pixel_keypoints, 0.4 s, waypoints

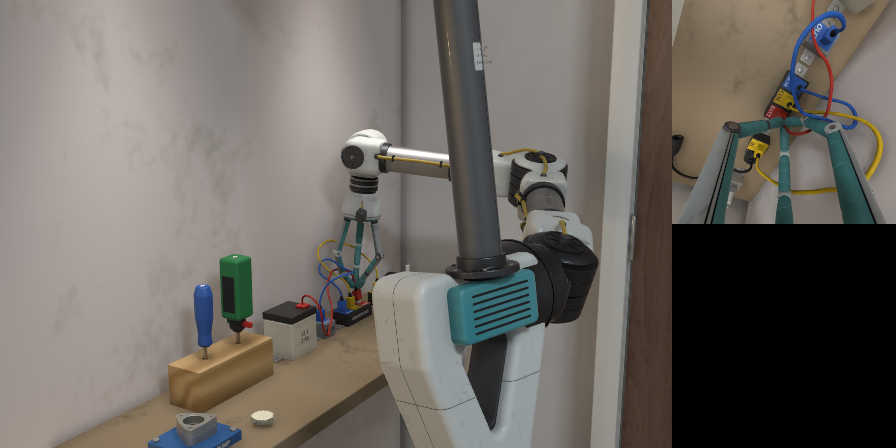R 42 125 1803, -7 96 27, -84 -21 51, 2, tips 0 -7 201, 6 4 200, -7 5 201. Base. Camera 590, -2 -98 -22

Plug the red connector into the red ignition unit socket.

R523507500532591494505580507t500533484i465479479m536478478 B500500500
